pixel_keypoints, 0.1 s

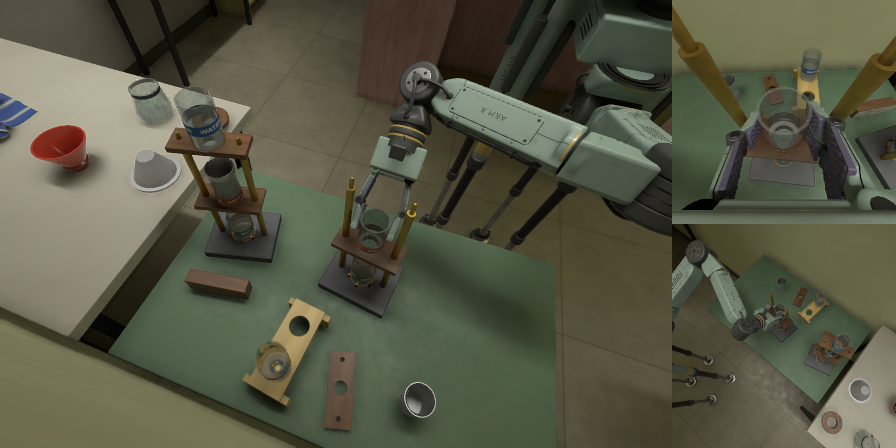R 69 2 583, -33 94 10, -92 -34 18, 52. Base. Camera 1476, 4 -54 -84

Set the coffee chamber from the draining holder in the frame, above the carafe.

R560408511554513513521494510 B500500500
